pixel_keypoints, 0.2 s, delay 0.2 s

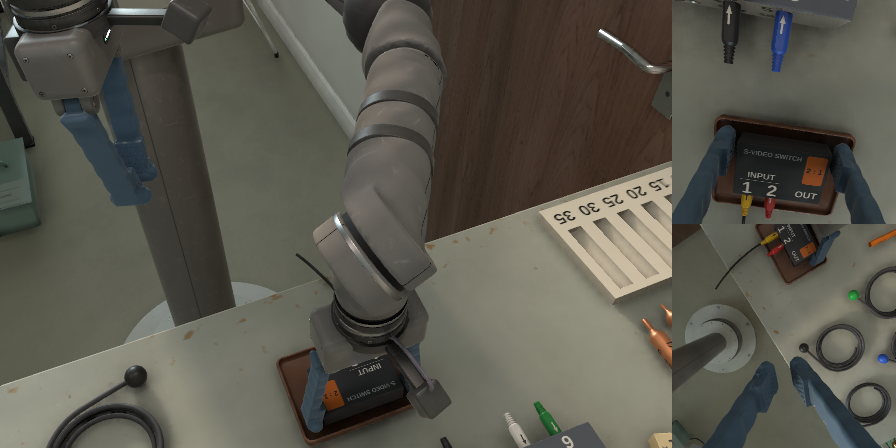R -179 -39 584, 8 70 71, 2 71 -70, 14. L 28 182 705, -1 65 76, -93 27 -24, 98. Camera 666, -1 -68 -73

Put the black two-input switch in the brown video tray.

R249256500 L529607438467735444579678448
